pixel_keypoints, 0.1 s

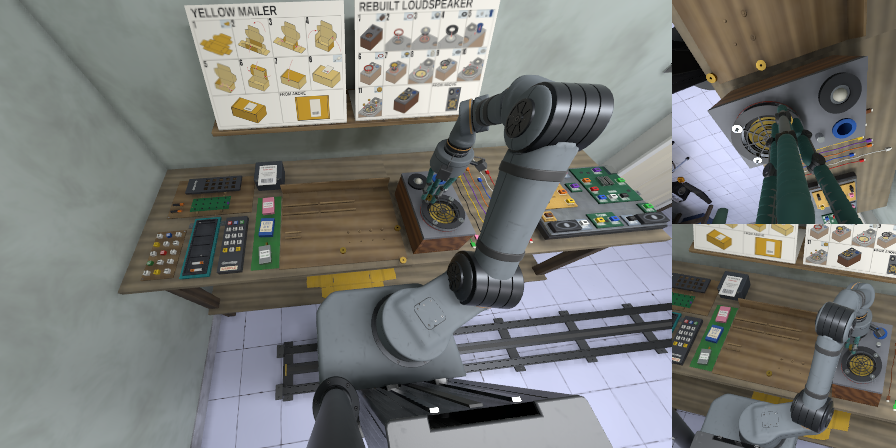R 327 -98 780, 0 53 85, -50 -73 46, 23. Base. Camera 1613, 0 -53 -85

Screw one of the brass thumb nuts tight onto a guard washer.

R605420505594463508588454501 B500500500
